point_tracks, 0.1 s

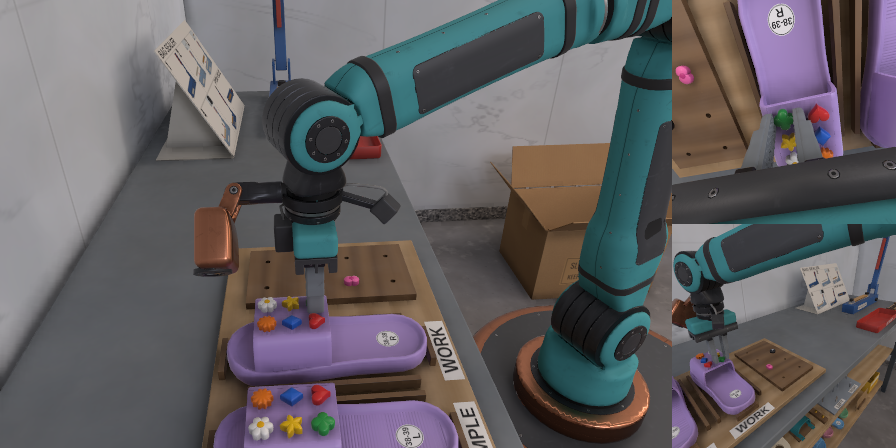R -27 91 652, 0 86 50, 10 50 -86, 20. Camera 512, 0 -86 -50
0: (311.7, 211.6, 0.592)
1: (312.7, 285.0, 0.669)
2: (314.8, 304.9, 0.635)

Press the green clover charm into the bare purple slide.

0: (311.8, 210.3, 0.591)
1: (313.4, 288.8, 0.660)
2: (314.4, 298.7, 0.643)
